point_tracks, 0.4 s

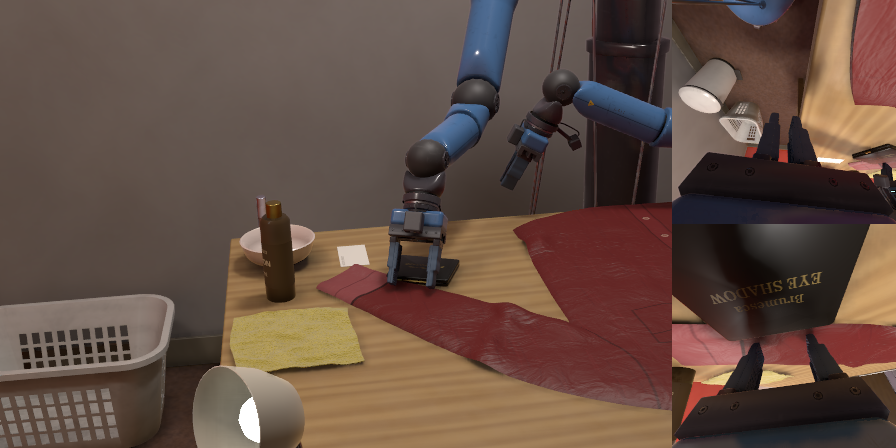R 134 99 1700, -14 97 -20, 94 7 -33, 60. L 367 -92 2031, -41 83 37, -10 37 -92, 16. Camera 741, -6 -93 -36
0: (419.1, 213.3, 1.724)
1: (389.0, 276.6, 1.713)
2: (432.6, 280.6, 1.687)
10: (535.4, 130.8, 1.986)
11: (508.2, 182.6, 2.014)
12: (507.1, 177.0, 2.048)

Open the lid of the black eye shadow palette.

0: (419.2, 214.2, 1.725)
1: (389.1, 277.4, 1.714)
2: (432.6, 281.5, 1.688)
10: (535.5, 130.9, 1.986)
11: (508.3, 182.7, 2.014)
12: (507.1, 177.1, 2.048)
